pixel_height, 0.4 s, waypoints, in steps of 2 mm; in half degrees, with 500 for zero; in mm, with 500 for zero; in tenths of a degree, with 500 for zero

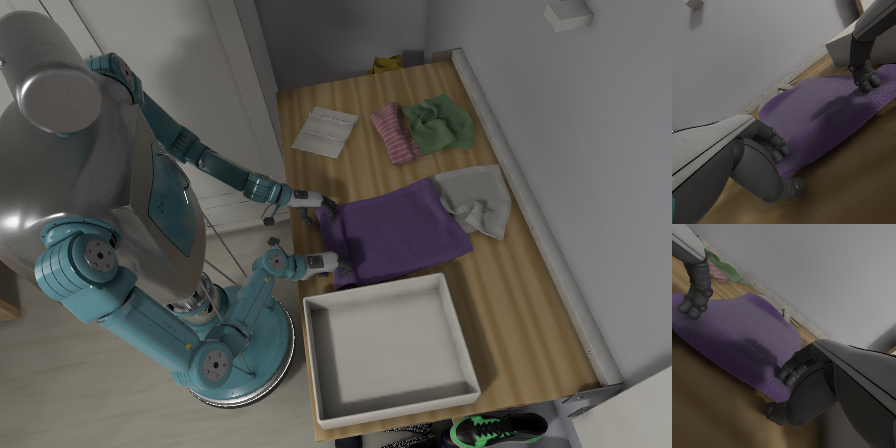R -123 1113 565, 20 97 16, 96 -23 15, 37, tips 15 21 124, 21 73 126, 4 72 125. L -161 1114 735, 24 97 -7, -95 22 -20, 36, tips 15 -21 124, 21 -72 125, 4 -73 125. Base. Camera 1915, -9 84 54, 99 11 0

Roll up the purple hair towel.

R334270401500500500496t500504500i500497500m500499499 L321218400500499499497t500497500i500502500m500502501 B500500500
